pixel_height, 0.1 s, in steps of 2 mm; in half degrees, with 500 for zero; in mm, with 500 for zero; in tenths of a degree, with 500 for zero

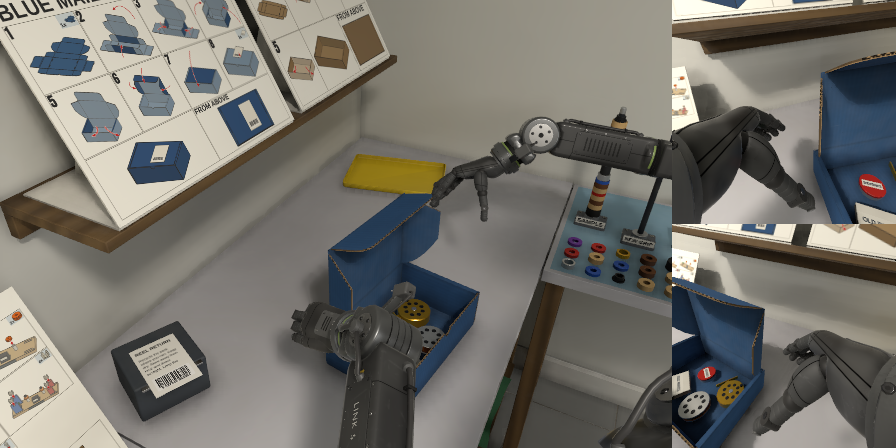R 234 553 915, -30 84 -44, -88 -7 47, 81, tips 13 -15 101, 18 85 105, 3 85 105, -11 85 102, -23 84 88. L 0 584 618, 14 81 57, 89 15 -43, 81, tips 13 14 101, 18 -84 105, 3 -85 105, -10 -85 102, -24 -86 87. Base. Camera 1507, 0 54 84, 100 0 0

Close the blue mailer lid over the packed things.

R436200483521470494499t500506503i500498500m500499500r500499500l500499501 L333320475491534497499t500494503i500501500m500502500r500501500l500500500 B500500500
